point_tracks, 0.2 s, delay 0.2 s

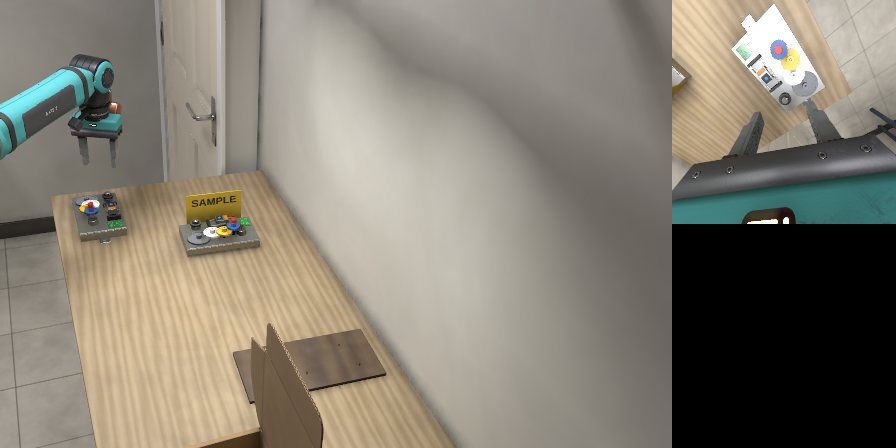R -588 -158 1741, -8 85 53, -100 -8 -3, 60. Base. Camera 988, 8 -84 -53
0: (94.5, 114.9, 1.678)
1: (115.3, 160.9, 1.742)
2: (83.1, 158.2, 1.740)
base: (0.000, 0.000, 0.000)

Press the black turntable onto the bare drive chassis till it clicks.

done
